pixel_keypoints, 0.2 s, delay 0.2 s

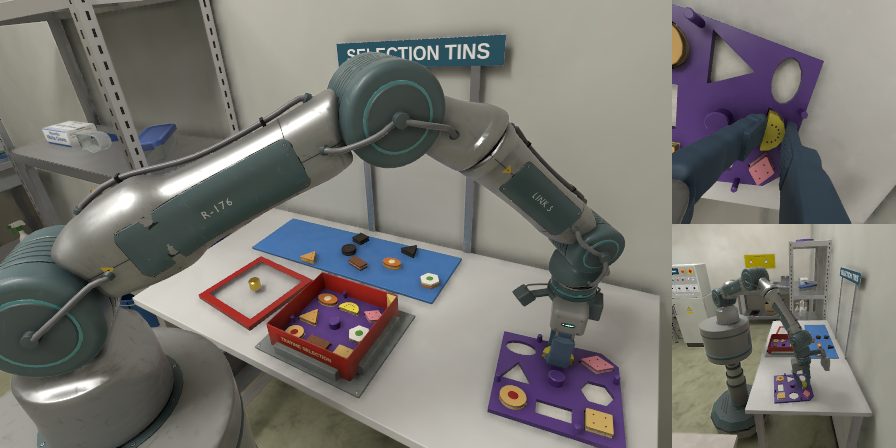R 400 219 739, 17 80 58, 44 -58 68, 23. Base. Camera 611, -11 -87 -48

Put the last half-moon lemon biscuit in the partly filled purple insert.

R731607495719696488722658502 B500500500
